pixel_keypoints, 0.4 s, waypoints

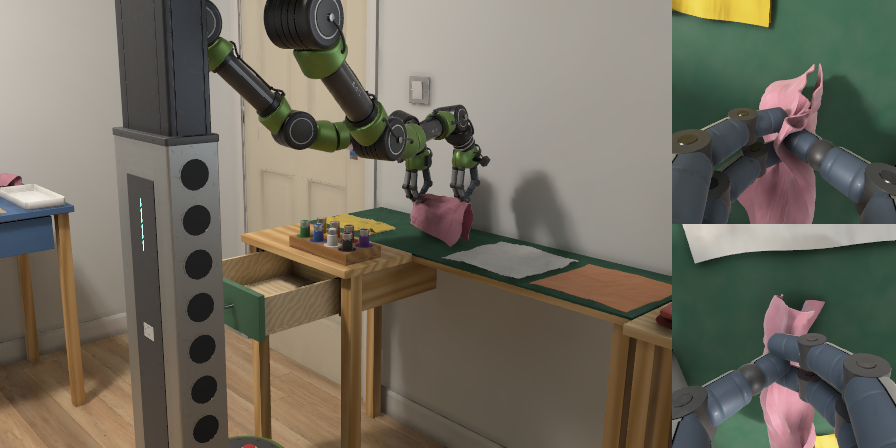R 362 -74 2052, -1 97 24, -78 14 -60, 0, tips 0 -5 140, 12 -1 143, -12 -2 145. L 246 -78 2189, 0 97 24, 75 -16 64, 0, tips 0 8 141, 12 -6 144, -12 0 146. Base. Camera 1337, 0 -97 -24

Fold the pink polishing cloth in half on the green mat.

R631387500631451500626452500t500517490i500489493m500480487 L583391501584449501580450501t500480489i500515492m500522487 B500501500
